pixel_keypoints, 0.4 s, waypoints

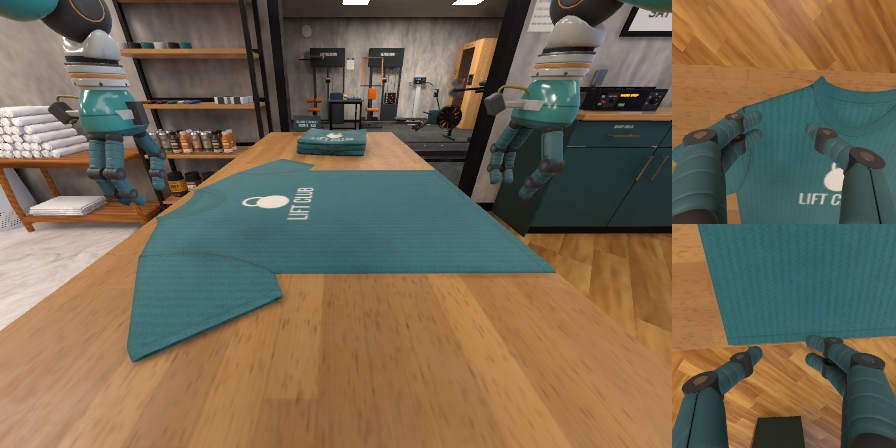R 299 -71 403, -1 86 50, 1 -50 86, 47, tips 0 -33 145, 12 32 146, -12 32 146. L -323 -60 407, -1 87 49, 1 -49 87, 47, tips 0 32 146, 12 -32 146, -12 -32 146. Base. Head 0 30. Camera 243, 0 -87 -50

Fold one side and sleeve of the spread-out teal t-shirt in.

R691396603675509589653480587t500500500i500500500m500500500 L304404597342487583317517585t500500500i500500500m500500500 B500500500 E501500
